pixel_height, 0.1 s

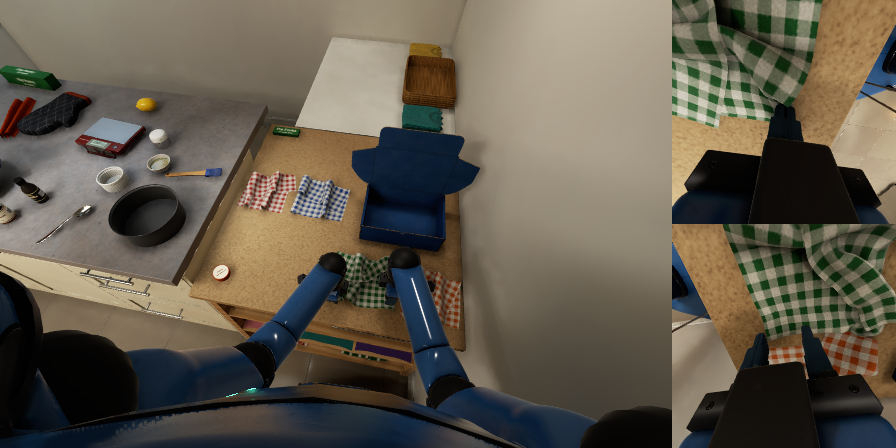R 170 890 336, 0 100 0, 15 0 99, 45. L -9 931 343, 0 100 0, -21 0 -98, 1. Base. Head 7 56. Camera 944, 0 83 56, 100 0 0

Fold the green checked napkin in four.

R389294052500500500500 L332296010500500500499
